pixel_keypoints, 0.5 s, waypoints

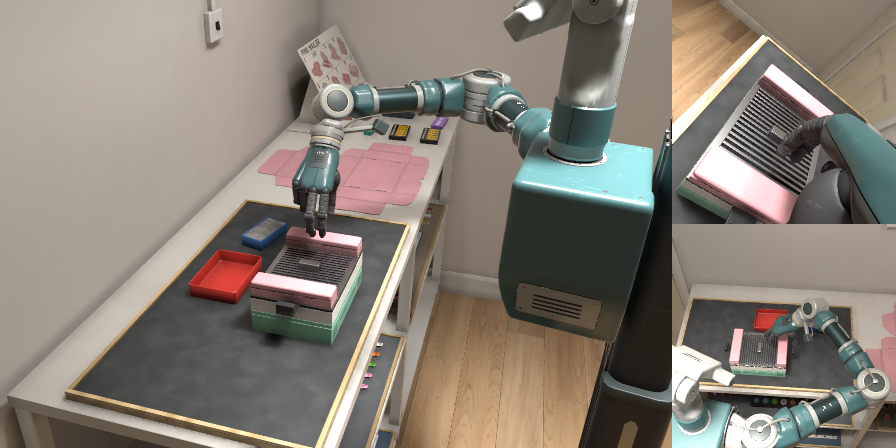R -23 -7 1247, -1 88 48, -28 46 -84, 69, tips 15 4 124, 24 86 126, 6 90 125, -10 40 66, -22 39 60. Base. Camera 743, 2 -88 -48

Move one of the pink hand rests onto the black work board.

R487412502493486495482510509t500511500i500491500m500488500r500500500l501500500 B500500500
